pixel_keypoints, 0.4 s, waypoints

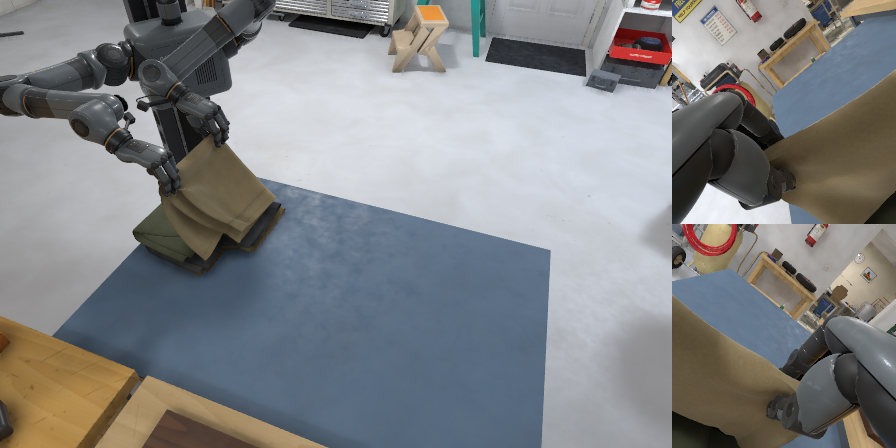R -392 -94 1080, 30 76 58, 88 1 -47, 2, tips 16 32 123, 24 50 125, 6 51 126, -13 48 121. L -325 -223 1213, 29 76 58, -88 -1 47, 2, tips 13 -38 122, 24 -55 125, 6 -58 125, -13 -51 121. Base. Camera 1701, 0 -72 -70

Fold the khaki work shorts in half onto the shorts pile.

R306378512330442508335441511t506540480i498475486m500484491r500501500 L354317511373378508377377511t509463480i498524488m500514493r501505497 B500500500
